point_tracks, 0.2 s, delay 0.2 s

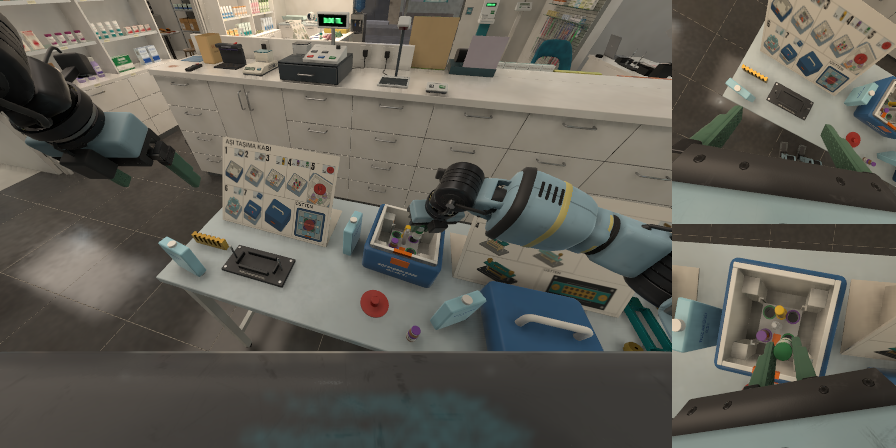R 231 9 614, 0 37 93, 100 -3 1, 23. L -299 -76 374, 0 31 95, 100 1 -1, 110. Base. Head 0 47. Camera 620, 0 -68 -73
0: (437.9, 207.0, 0.503)
1: (411.5, 226.5, 0.614)
2: (427.0, 226.0, 0.614)
10: (77.3, 126.1, 0.260)
11: (195.0, 178.1, 0.374)
12: (117.5, 177.5, 0.374)
base: (0.000, 0.000, 0.000)
head: (0.000, 0.820)

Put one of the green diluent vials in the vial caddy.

0: (436.8, 209.3, 0.508)
1: (412.0, 228.1, 0.619)
2: (425.3, 227.7, 0.619)
10: (77.3, 126.1, 0.260)
11: (195.0, 178.1, 0.374)
12: (117.5, 177.5, 0.375)
